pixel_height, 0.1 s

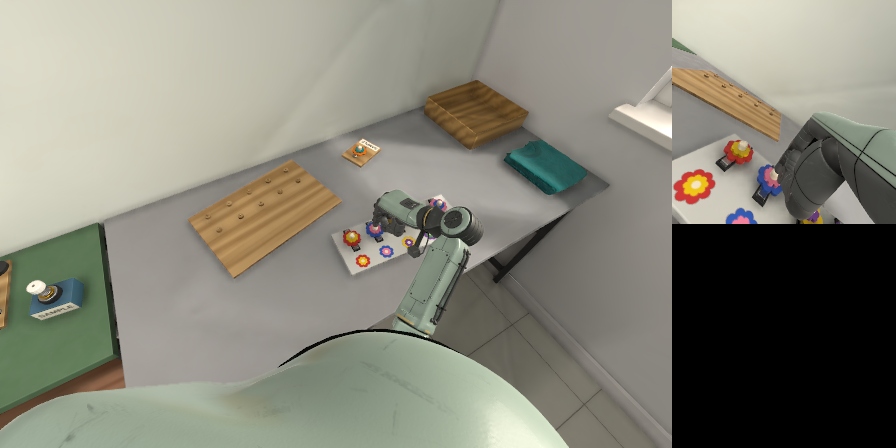R 120 687 504, -28 93 23, -55 -35 76, 0, tips 27 53 97, 23 59 149, 8 53 90, -13 49 80. Base. Head 24 54. Camera 741, 0 81 59, 100 0 0

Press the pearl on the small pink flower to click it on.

R376226038498500499500t501500500i500498499m500500500r500500500
